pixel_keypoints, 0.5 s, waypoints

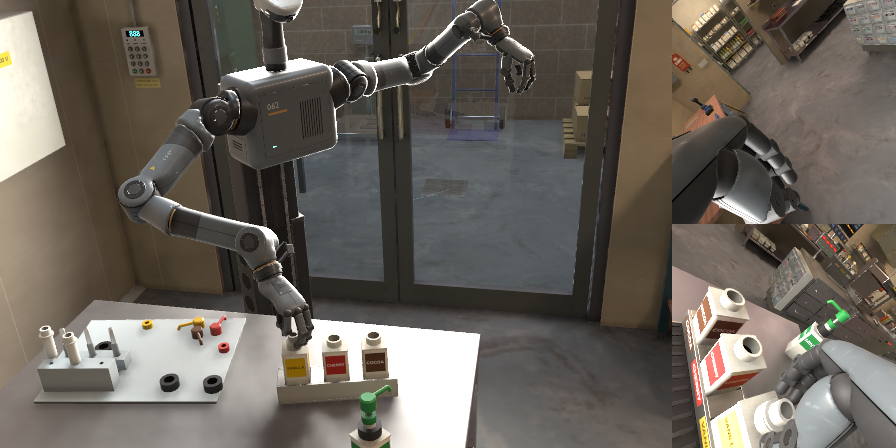R -94 245 1524, 2 94 35, 65 26 -72, 41, tips 17 17 124, 26 74 125, 6 74 125, -13 41 63. L 499 -378 1919, 7 90 44, -87 -16 46, 5, tips 17 -36 124, 24 -57 125, 6 -57 125, -13 -40 67. Base. Camera 1906, -7 -90 -43

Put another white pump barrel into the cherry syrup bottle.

R454585496449652495463666498t500502500i500500500m500500500r500500504 L680230500673295501685296499t500500500i500500500m500500500r500500500 B500500500
